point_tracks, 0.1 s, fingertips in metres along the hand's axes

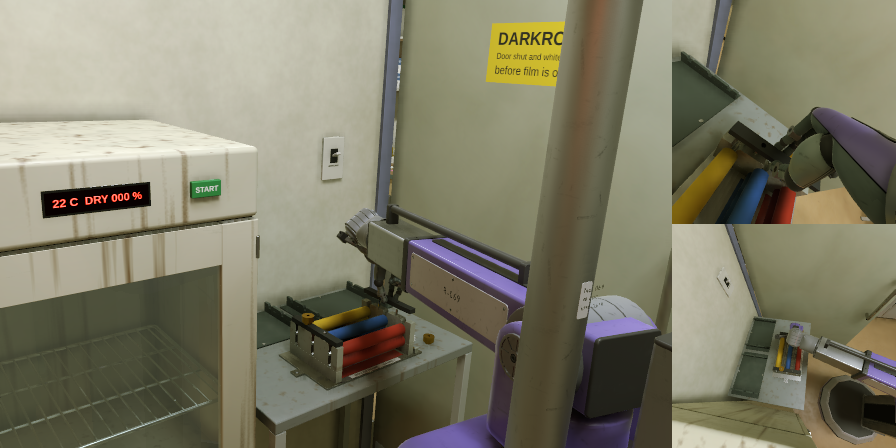R 127 174 1403, -5 95 32, 78 -16 61, 13, tips 15 33 122, 23 61 123, 6 62 123, -8 29 64, -17 31 57. Base. Camera 652, 5 -96 -26
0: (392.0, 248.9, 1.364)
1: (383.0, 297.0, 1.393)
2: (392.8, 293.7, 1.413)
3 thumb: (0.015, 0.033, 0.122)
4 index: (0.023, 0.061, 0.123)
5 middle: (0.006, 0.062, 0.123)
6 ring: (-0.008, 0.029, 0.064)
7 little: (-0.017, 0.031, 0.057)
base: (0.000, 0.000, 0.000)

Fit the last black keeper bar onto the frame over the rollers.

0: (391.9, 251.5, 1.366)
1: (384.7, 298.9, 1.398)
2: (390.7, 296.9, 1.411)
3 thumb: (0.017, 0.052, 0.115)
4 index: (0.023, 0.053, 0.121)
5 middle: (0.005, 0.053, 0.120)
6 ring: (-0.008, 0.029, 0.063)
